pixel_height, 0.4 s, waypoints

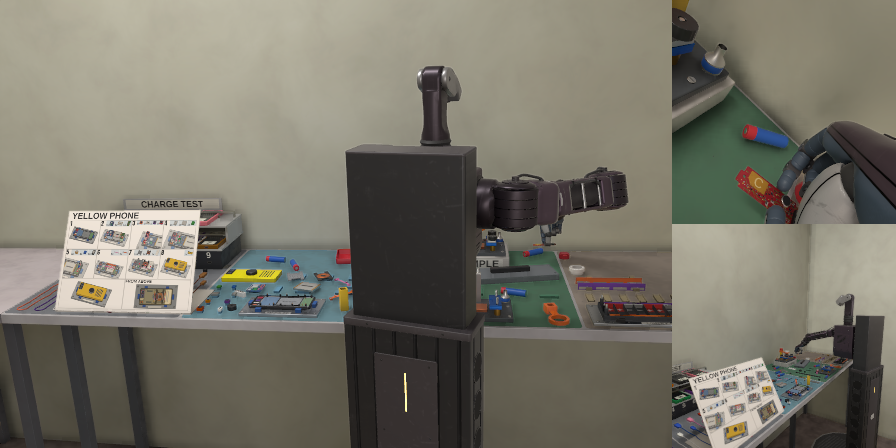R 578 605 1892, 1 100 1, 16 -1 99, 8, tips 14 22 91, 16 47 92, 5 37 57, -8 34 51, -17 33 46. Base. Camera 669, -1 26 97, 100 5 0

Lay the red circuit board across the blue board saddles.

R548240077500495500497t500502499i500497498m500500501r500501499l500500499 B500500500
